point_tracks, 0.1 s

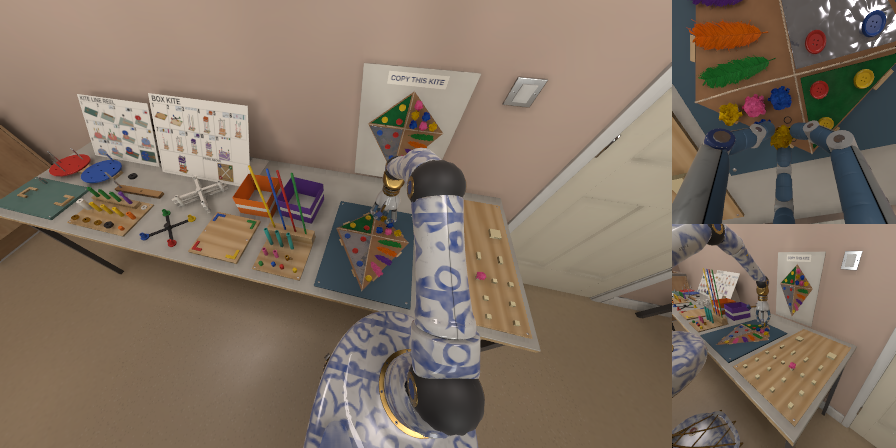R 193 -26 910, 0 60 80, -52 -68 52, 21, tips 0 -20 146, 14 8 146, -16 9 146. Base. Camera 1519, 0 -60 -80
0: (388.1, 195.9, 0.815)
1: (385.6, 220.0, 0.899)
2: (379.2, 213.2, 0.921)
3: (0.000, -0.020, 0.146)
4: (0.014, 0.008, 0.146)
5: (-0.016, 0.009, 0.146)
base: (0.000, 0.000, 0.000)

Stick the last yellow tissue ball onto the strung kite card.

0: (384.4, 199.9, 0.840)
1: (381.1, 221.7, 0.929)
2: (377.2, 217.4, 0.942)
3: (0.000, -0.014, 0.143)
4: (0.008, 0.004, 0.143)
5: (-0.009, 0.004, 0.142)
